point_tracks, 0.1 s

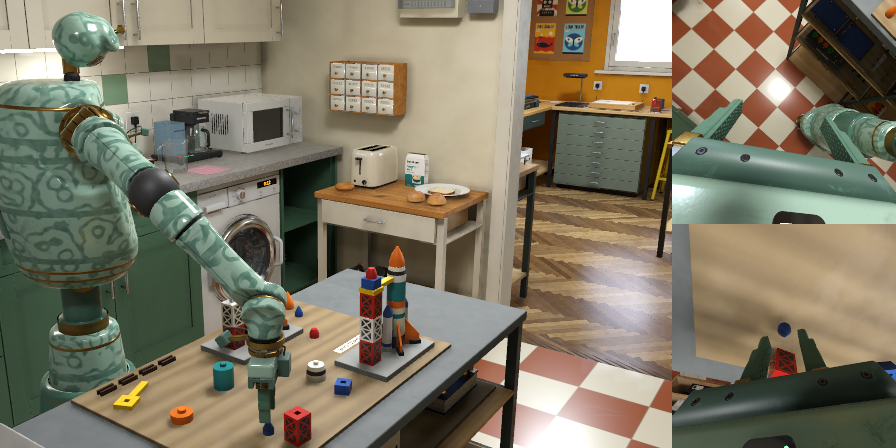R -129 349 1342, 0 96 28, 8 -28 96, 38. L -609 -136 2278, 50 84 20, -8 27 -96, 110. Base. Camera 759, 0 -96 -27
0: (264.7, 350.3, 1.308)
1: (263.5, 416.8, 1.314)
2: (269.0, 400.5, 1.370)
10: (123.2, 147.7, 2.254)
11: (137.0, 184.8, 2.215)
12: (150.8, 175.9, 2.340)
base: (0.000, 0.000, 0.000)

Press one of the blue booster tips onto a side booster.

0: (265.0, 350.2, 1.309)
1: (263.8, 416.7, 1.314)
2: (269.3, 400.4, 1.370)
10: (123.2, 147.7, 2.254)
11: (137.0, 184.8, 2.216)
12: (150.8, 176.0, 2.340)
